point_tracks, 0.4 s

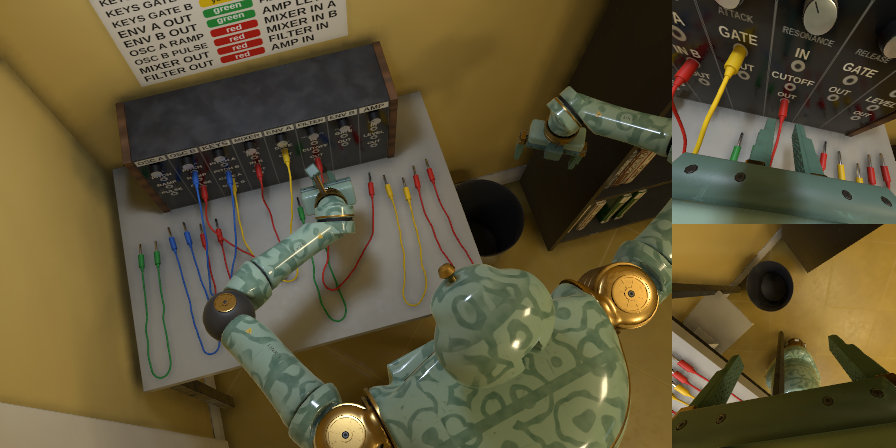R 476 -150 1428, 6 36 93, 97 20 -14, 110. L -29 -104 1431, -13 -47 87, 97 -25 1, 23. Base. Camera 2227, -6 -36 -93
0: (557.7, 131.2, 1.316)
1: (514.8, 152.0, 1.437)
2: (572.8, 162.7, 1.418)
10: (328.7, 200.3, 1.326)
11: (331.4, 175.1, 1.431)
12: (313.2, 179.7, 1.430)
base: (0.000, 0.000, 0.000)

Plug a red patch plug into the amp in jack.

0: (557.7, 131.3, 1.316)
1: (514.8, 152.0, 1.437)
2: (572.8, 162.8, 1.418)
10: (351.7, 225.1, 1.296)
11: (353.7, 197.8, 1.401)
12: (335.0, 202.0, 1.401)
